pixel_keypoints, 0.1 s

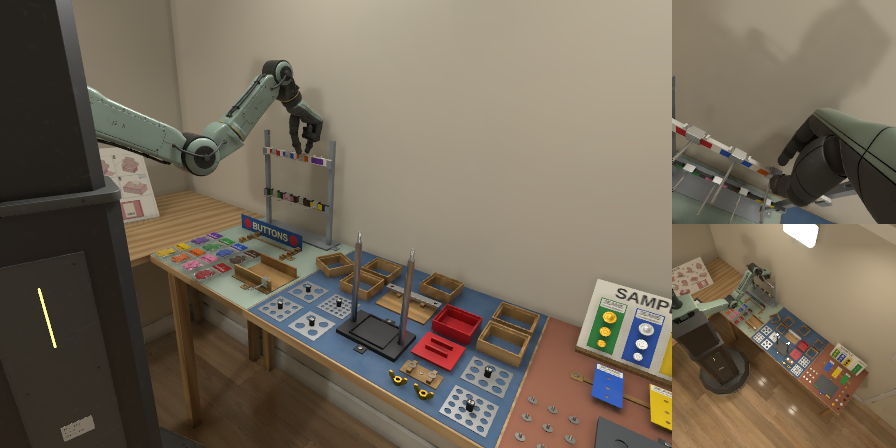R -108 -252 1251, -6 93 36, 70 -22 68, 8, tips 20 37 148, 22 73 150, 8 54 76, -14 51 67. Base. Camera 552, 4 -93 -36

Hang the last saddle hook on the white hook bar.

R467322487462379483471378489t500500500i499502500m500499507r501499506 B500500500
